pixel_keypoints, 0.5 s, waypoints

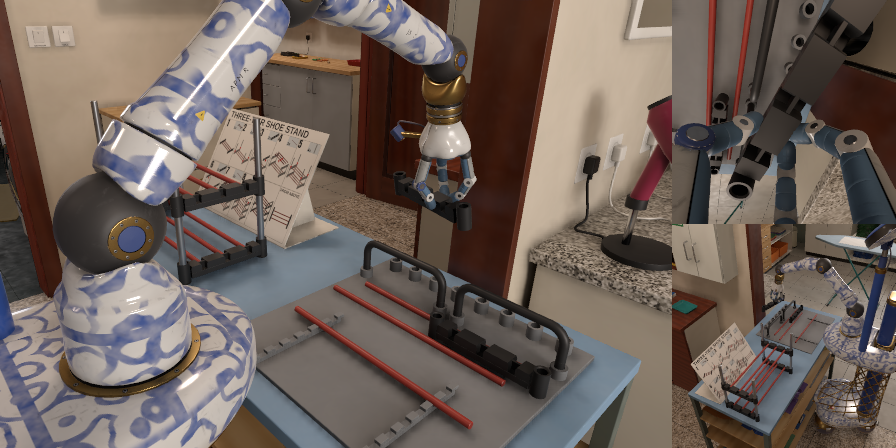R 201 -51 957, 11 86 50, 88 -32 36, 20, tips 0 -29 147, 9 8 143, -9 8 143. Base. Camera 1366, 2 -92 -40

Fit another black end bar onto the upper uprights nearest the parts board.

R540324528536417532548415518t500522491i501487497m497486498 B500500500
